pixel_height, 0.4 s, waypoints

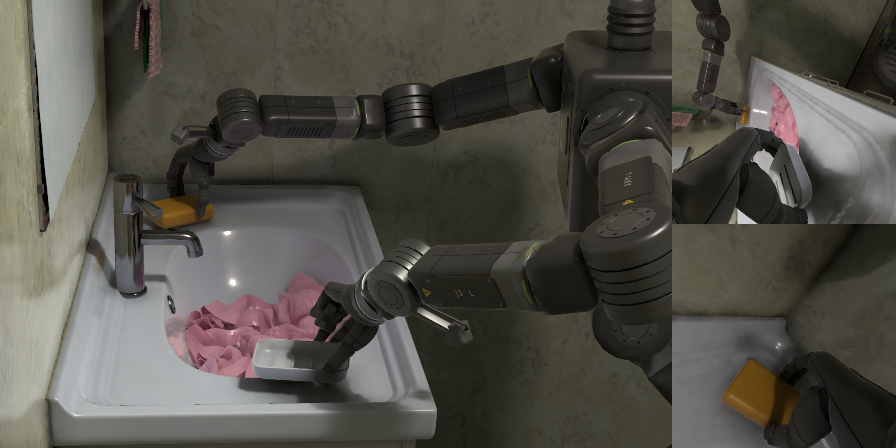R -231 699 1867, -8 100 5, -63 -9 77, 59, tips 15 10 124, 24 84 125, 6 84 125, -10 43 56, -22 42 51. L 15 699 1299, -55 83 3, -5 1 -100, 75, tips 15 -2 124, 24 -91 125, 6 -93 125, -10 -43 56, -22 -41 51. Camera 735, 2 36 93, 100 -4 0

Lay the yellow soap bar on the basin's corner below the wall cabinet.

R188203030500500500503t500499500i500501500m500501500r500499500l501499501 L329369021500500500485t501472498i499512501m499515498r500501500l500500500
